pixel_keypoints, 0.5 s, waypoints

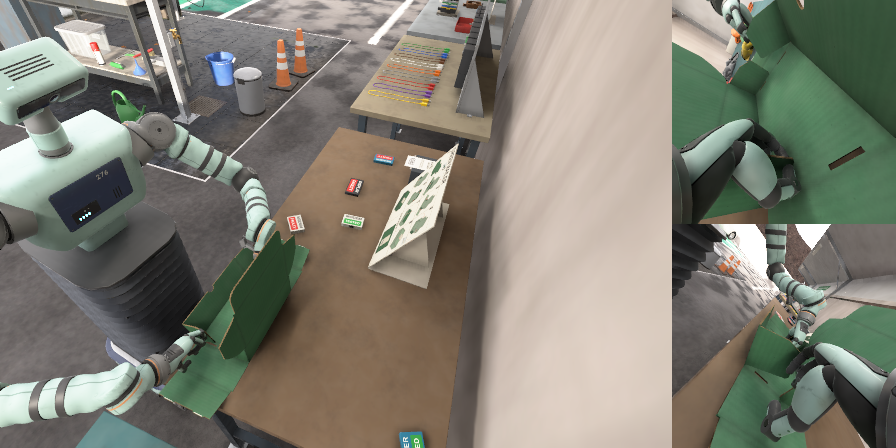R -345 320 856, 20 48 85, 49 -80 34, 26, tips 13 13 91, 13 66 91, 5 37 62. L -195 206 1034, 20 64 74, 8 -76 64, 0, tips 14 -26 90, 17 -39 89, 5 -37 54. Base. Camera 1695, 4 -69 -72

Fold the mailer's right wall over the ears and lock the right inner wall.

R323721431344763415364738416t500500500i499500501m500500500 L421572510436600509435609509t503483491i503515489m500500499 B500500500
